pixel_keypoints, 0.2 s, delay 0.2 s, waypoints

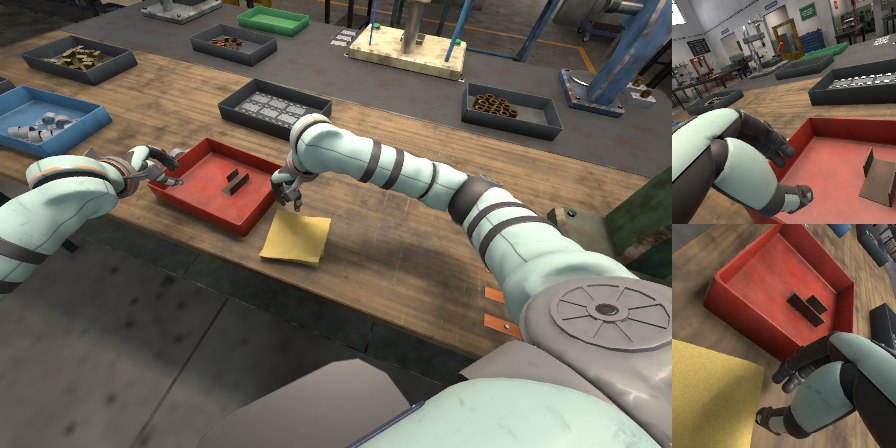R -103 -46 587, 6 66 75, -79 -42 44, 26, tips 13 20 105, 18 58 105, 3 59 105. L -332 -105 538, 27 17 95, 45 85 -28, 29, tips 13 -19 104, 17 -61 105, 4 -60 105. Camera 495, 6 -59 -81

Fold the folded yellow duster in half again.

R448402447468476463448464461t500495500i500505500m500505500 L278384500343435502337411499t500500500i500500500m500501500
